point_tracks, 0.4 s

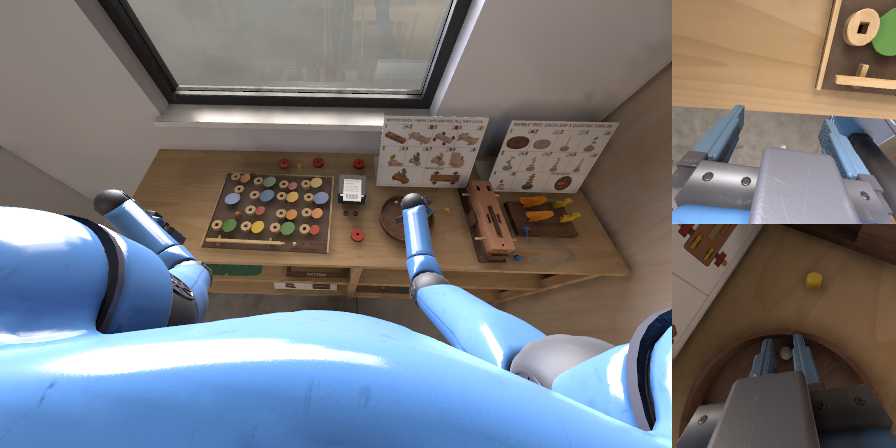R 379 -62 958, 52 3 86, 59 71 -38, 24. L -605 51 806, 0 48 88, 99 13 -7, 94. Base. Camera 1650, 0 -48 -88
0: (418.0, 205.9, 0.856)
1: (419.8, 205.1, 0.967)
2: (427.5, 212.1, 0.950)
10: (141.4, 221.0, 0.700)
11: (181.6, 239.3, 0.802)
12: (151.9, 235.0, 0.810)
base: (0.000, 0.000, 0.000)

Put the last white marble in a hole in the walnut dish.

0: (418.8, 204.7, 0.847)
1: (420.6, 204.1, 0.958)
2: (428.2, 211.0, 0.942)
10: (141.3, 221.0, 0.700)
11: (181.6, 239.3, 0.802)
12: (151.9, 235.0, 0.810)
